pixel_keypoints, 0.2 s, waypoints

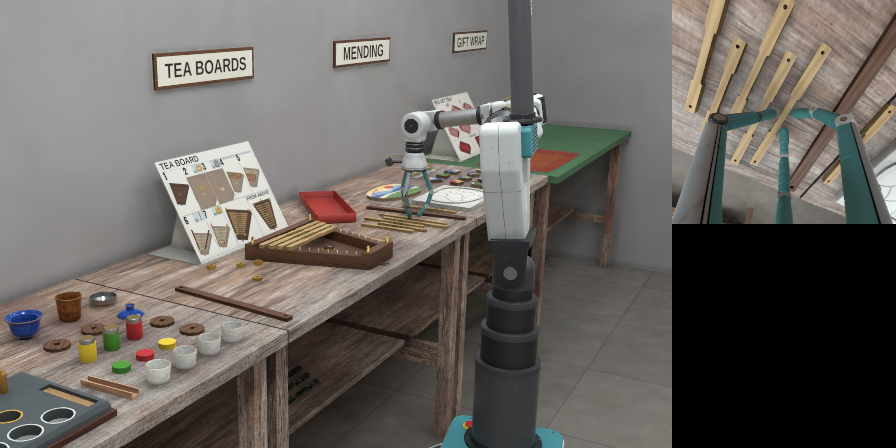R 250 -35 2671, -1 97 26, 51 -22 83, 27, tips 0 -20 199, 17 10 200, -17 10 199. Base. Camera 687, 1 -97 -26

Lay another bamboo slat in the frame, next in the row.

R576433501571490500579484503t500500500i501500500m499500500 B500500500
